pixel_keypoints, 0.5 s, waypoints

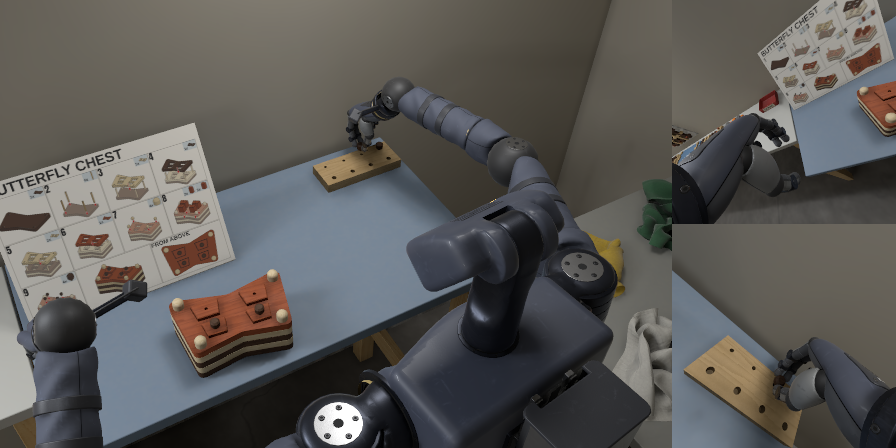R 59 -193 1730, -1 71 71, -58 -58 57, 10, tips 15 32 124, 24 58 126, 6 58 125, -10 40 58, -21 40 53. L -382 200 1064, -1 71 70, 66 53 -53, 50, tips 15 -14 124, 23 -79 126, 6 -80 125, -10 -41 66, -21 -39 59. Base. Camera 1147, 1 -71 -71

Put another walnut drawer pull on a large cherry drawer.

R507337442509404447504398444t502513496i499493497m500496498r500501498l500501498 L219625500251723501231680499t500500500i500500500m500500501r500500499l500500500 B500500500
